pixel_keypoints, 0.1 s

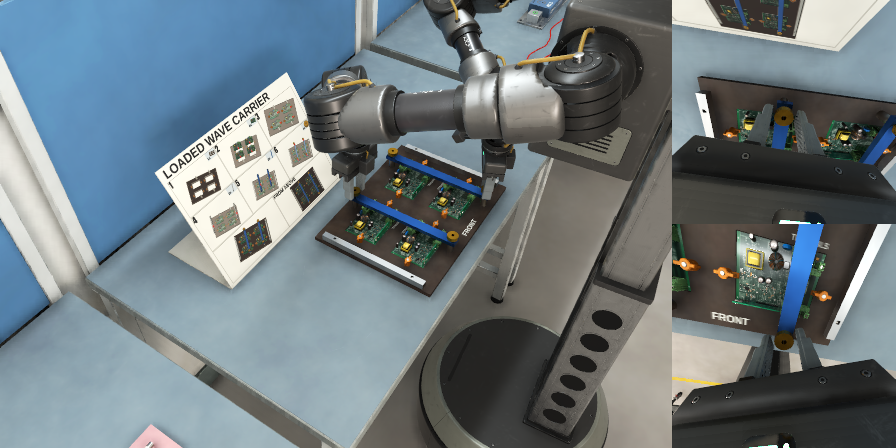R 356 -84 1432, 1 69 73, 16 -72 68, 32. L 44 -82 1432, 2 69 72, 63 -57 52, 32. Base. Camera 1049, -1 -69 -73

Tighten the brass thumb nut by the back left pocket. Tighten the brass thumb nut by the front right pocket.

R658385500655456501642435499 L518388500519436503517459497
